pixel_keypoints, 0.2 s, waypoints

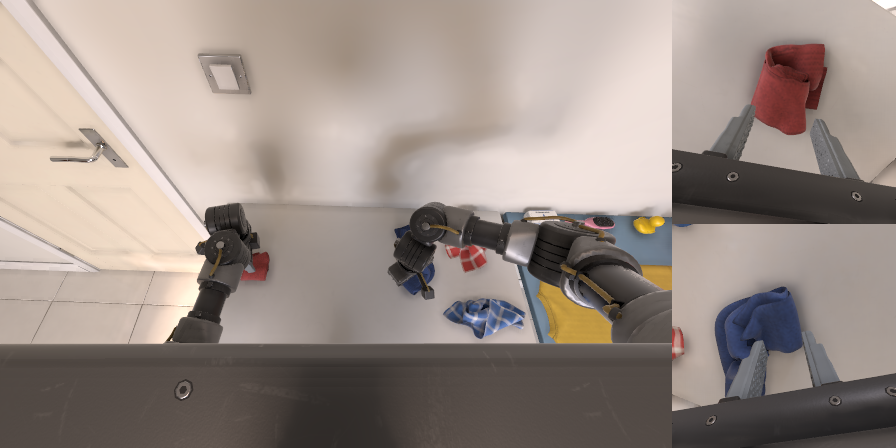R 205 145 840, 14 41 90, -83 55 -12, 38. L -243 96 835, 0 50 87, -17 -85 49, 60. Base. Head 0 60. Camera 1618, 0 -50 -87

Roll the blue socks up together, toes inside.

R573560500577569499563585501 L402520500 B500500500
